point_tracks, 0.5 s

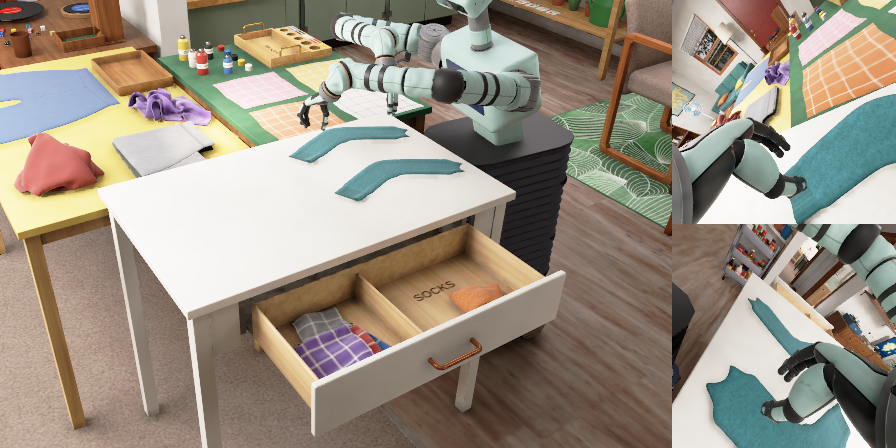R 166 -353 2208, -2 84 54, 11 54 -83, 38, tips 13 14 104, 18 65 105, 3 65 105. L -60 -286 2102, -1 84 54, 89 26 -38, 38, tips 12 -14 105, 18 -65 105, 4 -65 105. Base. Camera 1853, 2 -84 -55
0: (392.0, 69.1, 2.143)
1: (388.0, 102.9, 2.233)
2: (391.3, 110.8, 2.184)
3: (0.013, 0.014, 0.104)
4: (0.018, 0.065, 0.105)
5: (0.003, 0.065, 0.105)
10: (314.2, 84.9, 2.038)
11: (323.2, 126.2, 2.092)
12: (305.6, 122.1, 2.113)
13: (0.012, -0.014, 0.105)
14: (0.018, -0.065, 0.105)
15: (0.004, -0.065, 0.105)
base: (0.000, 0.000, 0.000)

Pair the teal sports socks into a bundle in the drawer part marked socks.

0: (392.9, 69.5, 2.139)
1: (388.7, 103.3, 2.229)
2: (392.1, 111.3, 2.180)
3: (0.013, 0.013, 0.105)
5: (0.003, 0.064, 0.105)
10: (315.1, 85.6, 2.033)
11: (323.9, 126.9, 2.087)
12: (306.3, 122.7, 2.109)
13: (0.013, -0.014, 0.105)
base: (0.000, -0.001, 0.000)
